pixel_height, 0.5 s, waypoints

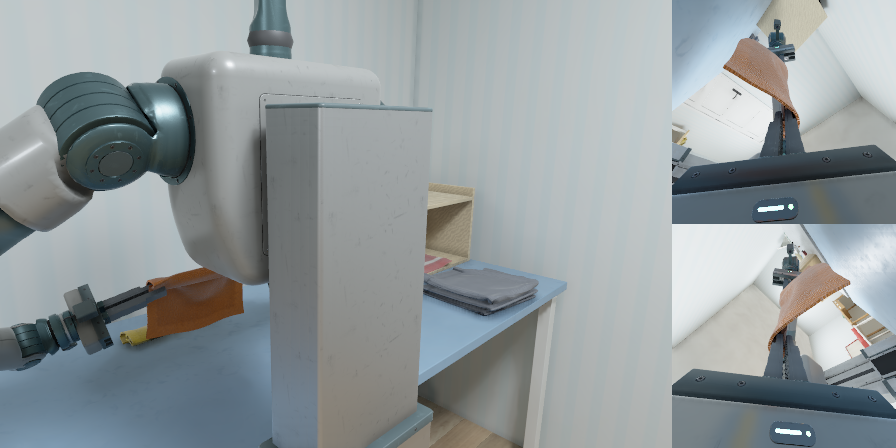R -223 356 1091, -55 -24 -80, 56 60 -57, 5. L -372 356 944, 80 -24 54, -56 -60 56, 5. Base. Camera 563, 0 22 98, 100 -1 0

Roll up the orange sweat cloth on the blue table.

R243271196534500533499 L161292196533500534499 B500500500
